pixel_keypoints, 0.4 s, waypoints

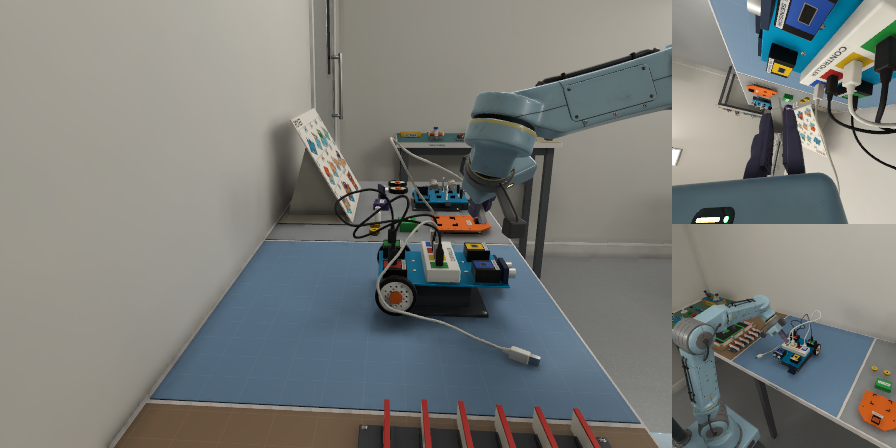R 225 -25 815, 6 52 85, -89 42 -19, 11. Base. Camera 376, -1 -96 -29

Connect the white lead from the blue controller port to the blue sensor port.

R664434441652494451639496458
